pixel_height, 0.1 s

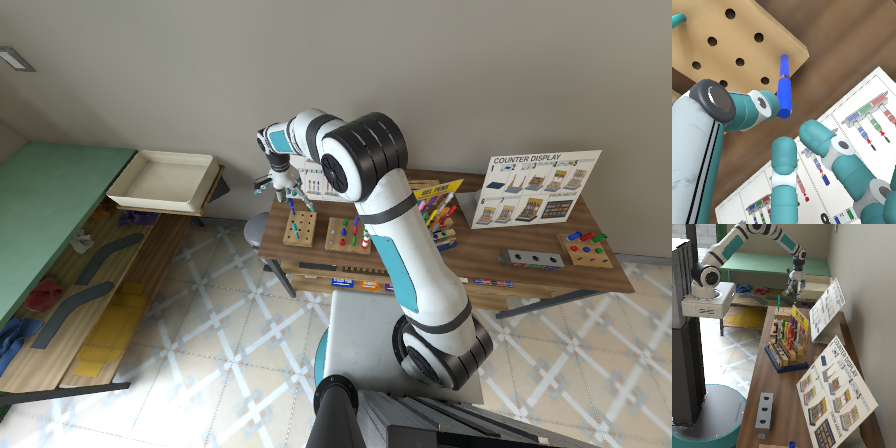R -173 679 531, 0 100 0, 33 0 94, 21, tips 0 -18 147, 113 -36 129, 11 15 146, -11 15 146, -113 -37 129. Base. Camera 843, 0 86 51, 100 0 0

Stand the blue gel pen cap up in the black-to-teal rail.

R289197150t500500500i499500500m500500500r501499500l500500500 B500500500
